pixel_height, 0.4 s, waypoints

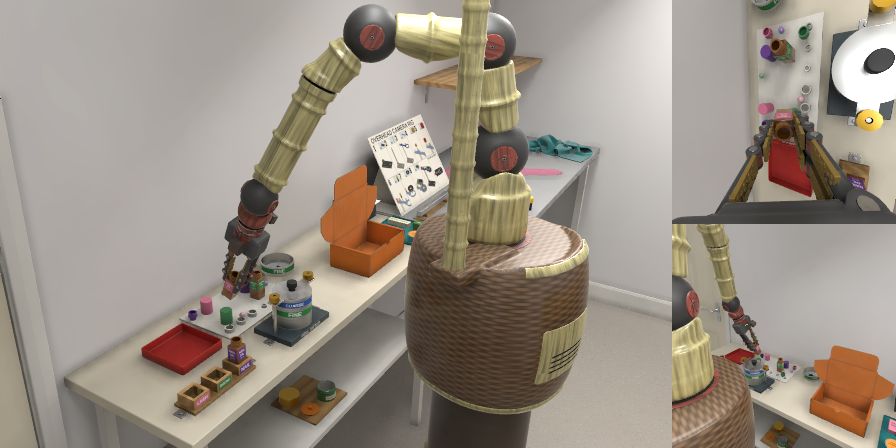R -238 770 1424, -29 90 33, 80 41 -44, 29. Base. Camera 913, 1 40 92, 100 -1 0

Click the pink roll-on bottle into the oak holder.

R211305152501497516472 B500500500
